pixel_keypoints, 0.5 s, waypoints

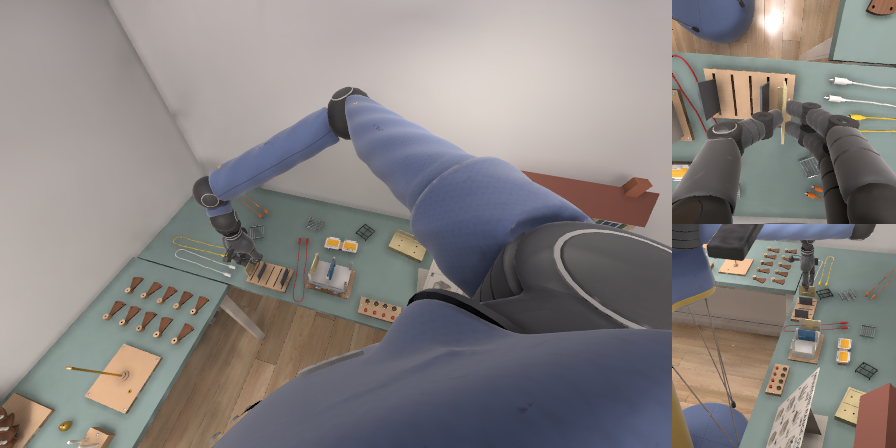R -336 142 932, 0 60 80, -96 -22 16, 0, tips 0 -11 176, 15 10 178, -15 10 178. Base. Camera 936, 0 -61 -79

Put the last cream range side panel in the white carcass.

R407516443420544451415544447t500510496i500492497m500493497 B500500500
